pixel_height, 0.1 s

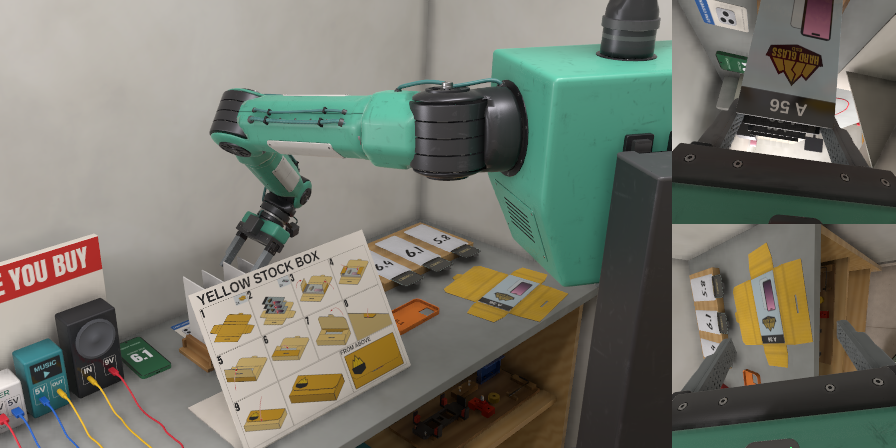R 536 764 1549, -23 74 63, 63 61 -48, 110. L -211 752 1491, -52 71 -48, 68 1 -73, 82. Base. Camera 926, 0 40 92, 100 1 0

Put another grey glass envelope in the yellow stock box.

R581260162 L238269175500500500497 B500500500
